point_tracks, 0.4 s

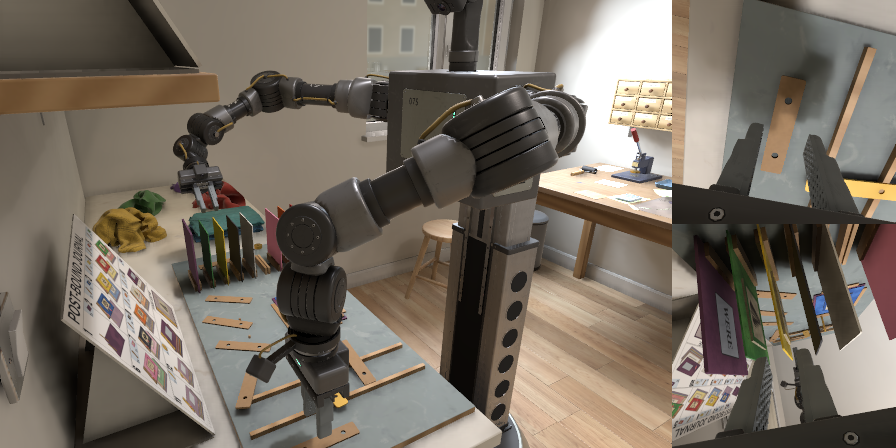R -335 -46 1141, 40 78 -48, 88 -18 43, 22. L -27 279 623, 1 93 36, -46 -32 83, 36. Base. Camera 1371, -1 -93 -36
0: (197.2, 172.5, 1.198)
1: (200.1, 206.9, 1.132)
2: (216.3, 204.2, 1.150)
10: (313.8, 347.2, 0.580)
11: (308.3, 403.2, 0.646)
12: (324.7, 429.8, 0.600)
base: (0.000, 0.000, 0.000)

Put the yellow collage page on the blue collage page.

0: (197.6, 174.7, 1.196)
1: (200.6, 209.5, 1.130)
2: (216.8, 206.9, 1.149)
10: (314.2, 347.1, 0.580)
11: (308.6, 403.1, 0.646)
12: (325.0, 429.7, 0.600)
